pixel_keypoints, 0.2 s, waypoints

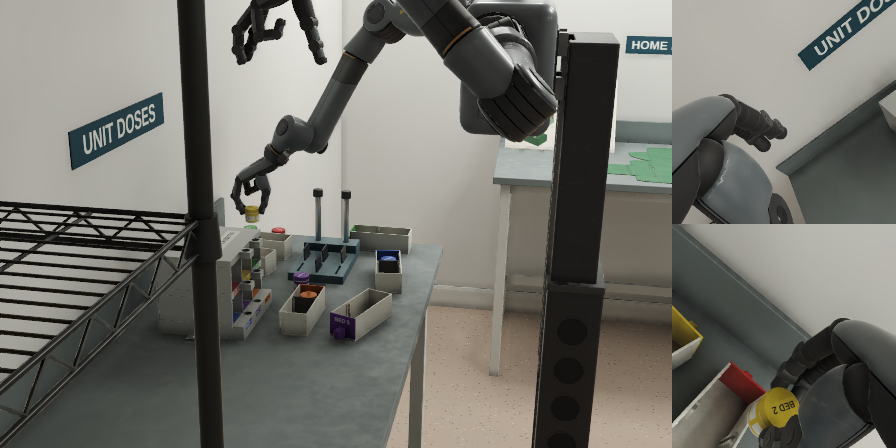R -210 -40 2230, 0 95 31, -98 -5 17, 29, tips 16 24 124, 26 70 125, 6 68 124, -14 42 56. L -83 -257 1356, 0 95 31, 98 7 -20, 96, tips 17 13 122, 29 -106 123, 6 -107 125, -13 -40 67. Base. Camera 771, 0 -95 -31

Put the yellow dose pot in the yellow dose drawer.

R404413480412485480399483480t501510498i500494499m500496499r500500500 L444134500t500500500r500500500 B500500500
